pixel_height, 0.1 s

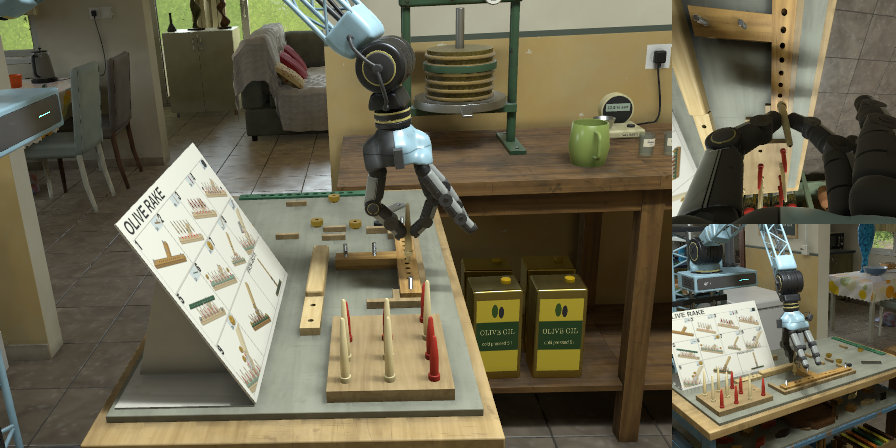R 101 431 1158, 11 99 -1, 99 -11 -3, 3, tips 0 -14 175, 30 98 176, 0 13 177, -30 103 174. Base. Camera 565, -2 34 94, 100 5 0

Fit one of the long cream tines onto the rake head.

R407230123500500500497t500529484i500500500m500455470r500505497 B500500500
